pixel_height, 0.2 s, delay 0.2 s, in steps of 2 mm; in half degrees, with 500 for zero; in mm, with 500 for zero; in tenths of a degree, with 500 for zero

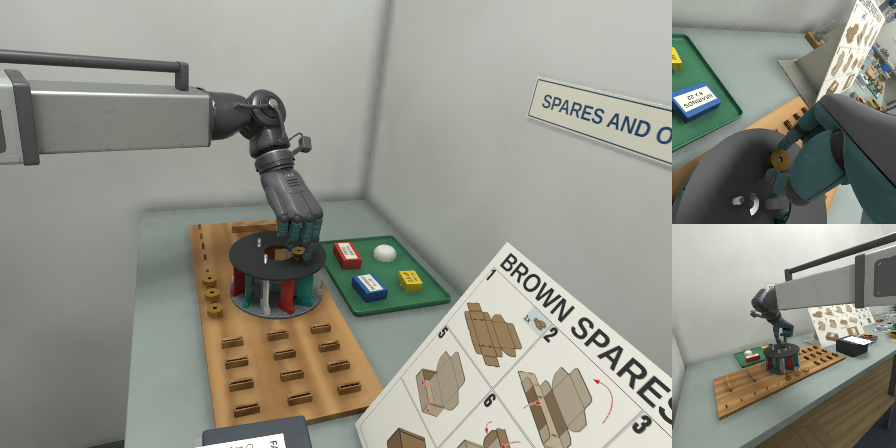R -28 373 665, -1 100 0, 64 1 -76, 7, tips 14 28 122, 16 67 123, 7 32 72, -8 28 66, -17 31 57. Base. Camera 1335, 4 43 90, 100 -9 0

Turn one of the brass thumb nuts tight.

R298248481501395500505t500496500i500502500m500501504r499501503l500500502
